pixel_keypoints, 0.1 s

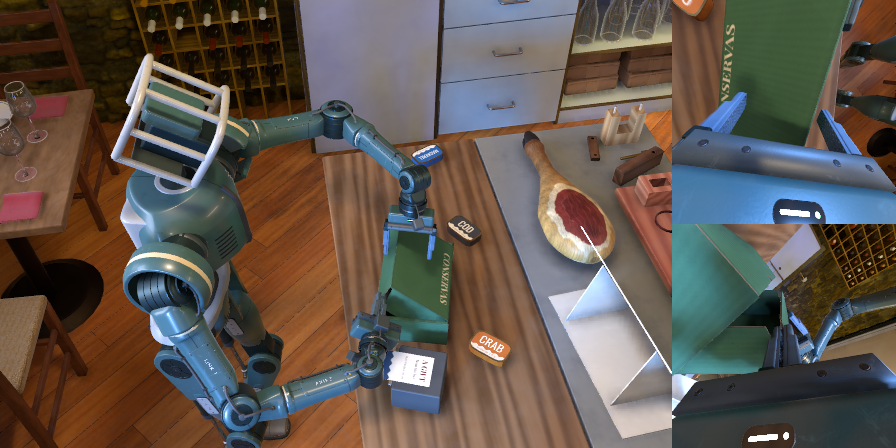R 109 184 1750, 15 -72 68, -92 -36 -17, 2. L 183 69 1808, -3 85 53, -99 -11 12, 99. Base. Camera 2381, -7 -69 -72

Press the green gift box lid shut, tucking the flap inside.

R537670500546611500540608500 L571485503545541503592548503 B500500500
